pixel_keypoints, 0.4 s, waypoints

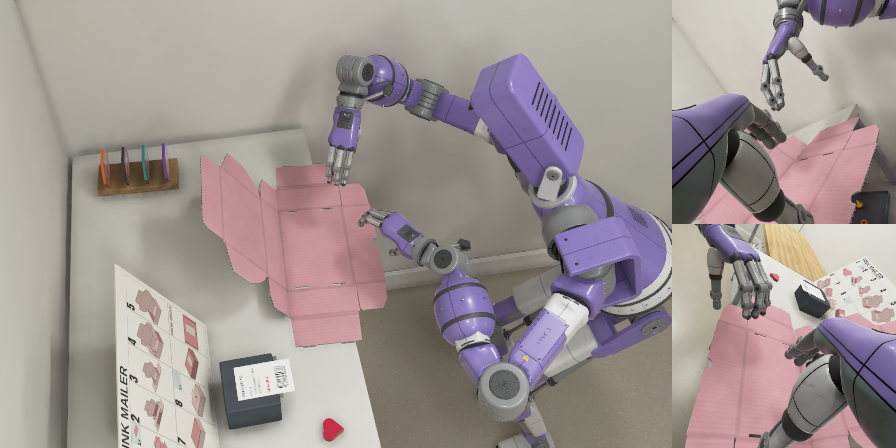R 26 -140 1959, -4 70 71, -24 68 -69, 96, tips 15 -12 123, 21 106 124, 4 106 126, -12 107 122. L 104 25 1896, -44 18 88, 55 82 11, 79, tips 15 0 124, 21 -93 125, 4 -94 125, -12 -95 122. Base. Camera 1559, 1 -65 -76

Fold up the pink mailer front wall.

R492397494485428494483479494t500500500i500499500m500501500r500499500 L573509517554542515536505516t500484500i500514500m500514500r500516500
